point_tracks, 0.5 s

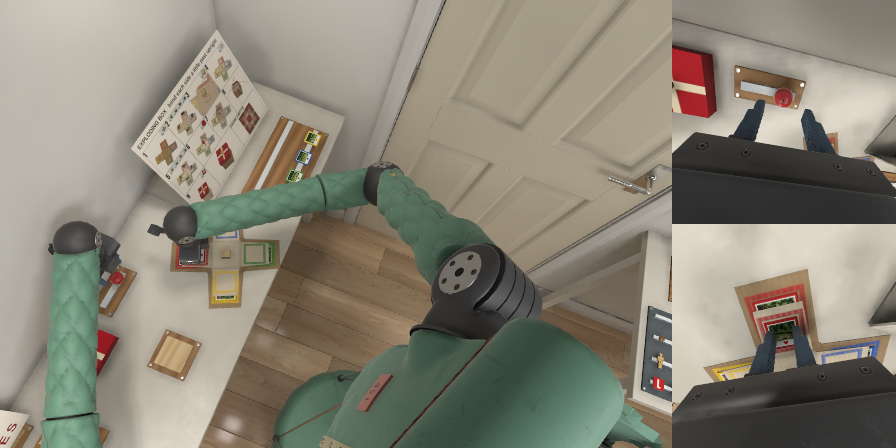R -381 81 1289, -12 38 92, -8 -92 38, 24. L -562 117 1172, -12 38 92, 35 -85 40, 52. Base. Camera 2076, 12 -38 -92
0: (188.2, 237.1, 1.179)
1: (195.1, 260.4, 1.281)
2: (195.7, 245.1, 1.297)
10: (91.5, 254.5, 1.063)
11: (116.1, 257.4, 1.187)
12: (100.3, 283.0, 1.158)
base: (0.000, 0.000, 0.000)

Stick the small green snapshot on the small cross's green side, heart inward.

0: (198.5, 221.3, 1.158)
1: (204.2, 246.4, 1.259)
2: (205.9, 231.0, 1.276)
10: (91.2, 254.3, 1.064)
11: (115.9, 257.2, 1.188)
12: (100.1, 282.9, 1.159)
